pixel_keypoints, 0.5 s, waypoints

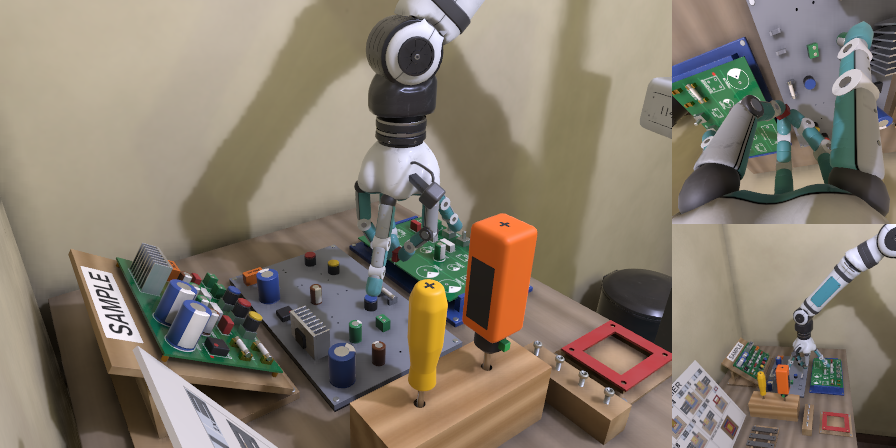R 80 32 691, 2 89 45, -77 -27 57, 6, tips 0 -11 146, 95 -30 143, 7 9 147, -6 9 146, -100 -32 140. Base. Camera 420, -3 -89 -45

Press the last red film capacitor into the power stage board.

R609390553603516549603507551t500512492i504498497m493490493r507491493l500500500 B500500500
